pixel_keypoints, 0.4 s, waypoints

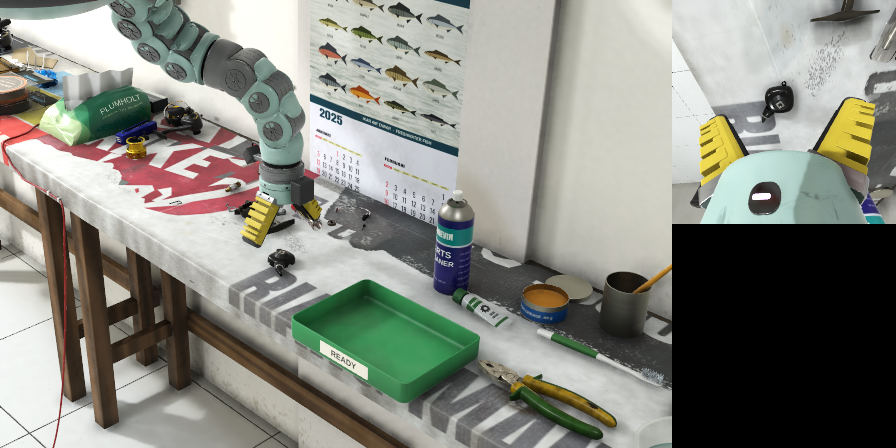R -86 11 1582, -2 88 47, 69 -33 65, 87. Camera 1512, 2 -89 -46

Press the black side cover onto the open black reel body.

R445412502420531501470497502
